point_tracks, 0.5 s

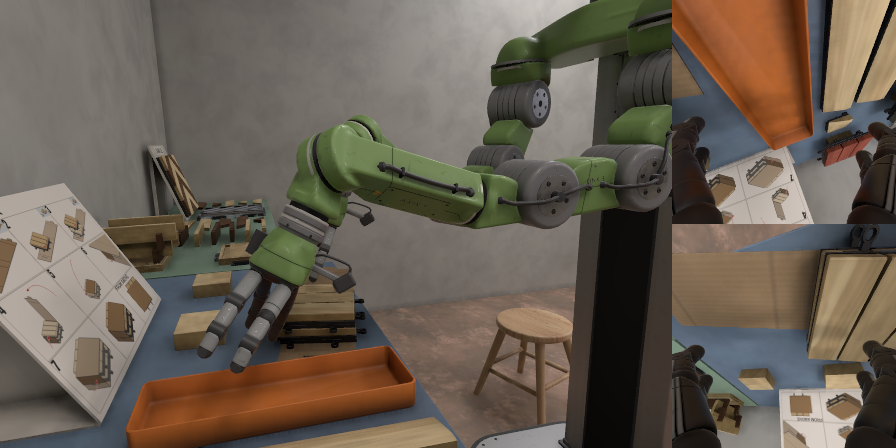R -58 68 840, -38 88 28, -2 29 -96, 126, tips 18 -90 136, 18 90 136, -18 90 136, -18 -90 136. L -113 148 508, -44 90 -6, -4 -9 -99, 126, tips 18 93 133, 18 -90 137, -18 -92 136, -18 91 136. Base. Camera 1125, -4 -98 -19
0: (328.8, 203.6, 0.807)
1: (309.2, 244.5, 0.910)
2: (302.6, 271.7, 0.770)
3: (0.018, -0.090, 0.136)
4: (0.018, 0.090, 0.136)
5: (-0.018, 0.090, 0.136)
6: (-0.018, -0.090, 0.136)
10: (286.2, 255.5, 0.516)
11: (223.7, 358.4, 0.436)
12: (255.9, 334.2, 0.581)
13: (0.018, 0.093, 0.133)
14: (0.018, -0.090, 0.137)
15: (-0.018, -0.092, 0.136)
16: (-0.018, 0.091, 0.136)
base: (0.000, 0.000, 0.000)

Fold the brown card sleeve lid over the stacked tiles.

0: (315.3, 203.8, 0.898)
1: (297.5, 233.6, 1.012)
2: (290.6, 265.1, 0.880)
3: (0.018, -0.088, 0.138)
4: (0.018, 0.088, 0.138)
5: (-0.018, 0.088, 0.139)
6: (-0.018, -0.088, 0.138)
10: (279.3, 282.4, 0.551)
11: (219.1, 380.8, 0.468)
12: (250.5, 355.5, 0.613)
13: (0.018, 0.096, 0.131)
14: (0.018, -0.096, 0.132)
15: (-0.018, -0.097, 0.132)
16: (-0.018, 0.096, 0.132)
